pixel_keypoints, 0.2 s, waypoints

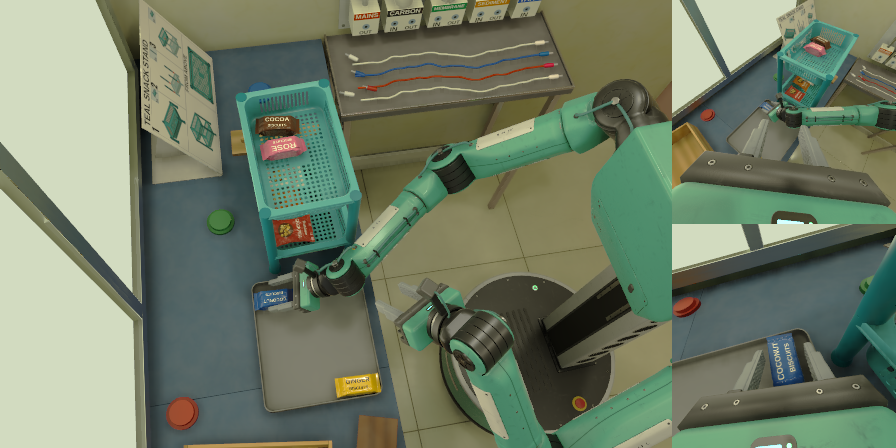R -152 177 1452, -84 27 48, -4 -90 43, 58. L 103 131 1037, -54 -21 81, 76 -53 37, 45. Base. Camera 1433, 3 -43 -90

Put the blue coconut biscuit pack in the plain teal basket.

R478592508438630508438586507 B500500500
